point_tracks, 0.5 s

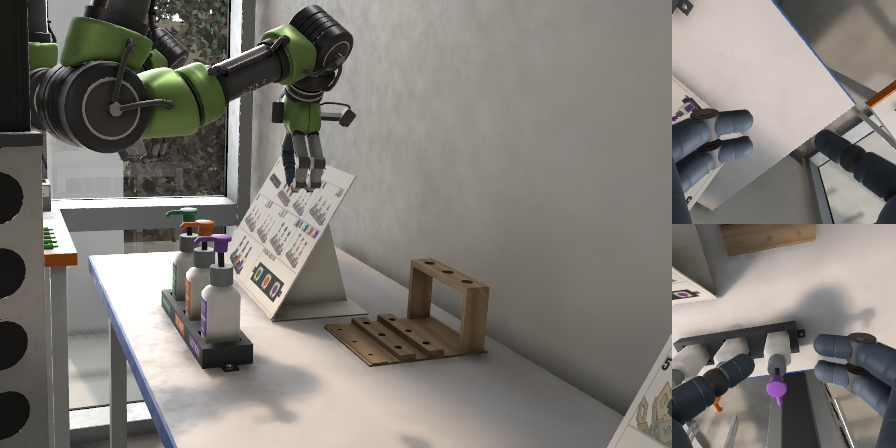R -60 -53 1201, -6 98 19, 33 20 -92, 44, tips 0 -31 129, 12 30 130, -12 30 131. L -417 -130 1624, -5 98 20, -90 -13 41, 45, tips 0 32 130, 12 -31 131, -12 -31 131. Base. Camera 464, 5 -98 -20
0: (299.7, 110.0, 1.178)
1: (290.2, 185.1, 1.231)
2: (301.9, 191.8, 1.172)
3: (0.000, -0.031, 0.129)
4: (0.012, 0.030, 0.130)
5: (-0.012, 0.030, 0.131)
10: (135.0, 102.3, 1.600)
11: (122.8, 158.9, 1.637)
12: (147.7, 161.9, 1.610)
13: (0.000, 0.032, 0.130)
14: (0.012, -0.031, 0.131)
15: (-0.012, -0.031, 0.131)
base: (0.000, 0.000, 0.000)

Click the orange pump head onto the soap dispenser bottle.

0: (359.0, 96.4, 1.114)
1: (355.0, 176.6, 1.169)
2: (354.4, 182.6, 1.106)
4: (0.012, 0.031, 0.130)
10: (135.0, 102.3, 1.600)
11: (122.9, 159.0, 1.638)
12: (147.7, 162.0, 1.611)
13: (0.000, 0.032, 0.129)
14: (0.012, -0.031, 0.130)
15: (-0.012, -0.031, 0.130)
